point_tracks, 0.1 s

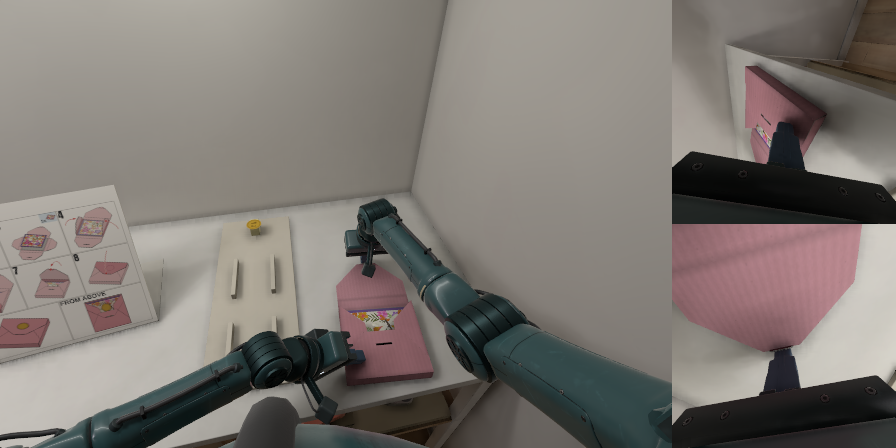R 74 90 812, -3 50 87, -99 7 -8, 0. L 41 252 603, 68 27 69, -68 58 45, 0. Base. Head -10 42. Camera 627, 0 -74 -67
0: (369.9, 236.3, 0.708)
1: (367.7, 257.8, 0.813)
2: (360.0, 258.4, 0.811)
10: (310.2, 357.3, 0.521)
11: (352.7, 358.1, 0.607)
12: (360.3, 354.0, 0.598)
base: (0.000, 0.000, 0.000)
head: (-0.175, 0.734)

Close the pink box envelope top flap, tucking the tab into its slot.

0: (368.9, 233.0, 0.715)
1: (366.8, 254.8, 0.820)
2: (359.2, 255.4, 0.819)
10: (310.3, 359.7, 0.525)
11: (351.5, 361.0, 0.612)
12: (359.1, 357.0, 0.603)
head: (-0.173, 0.732)
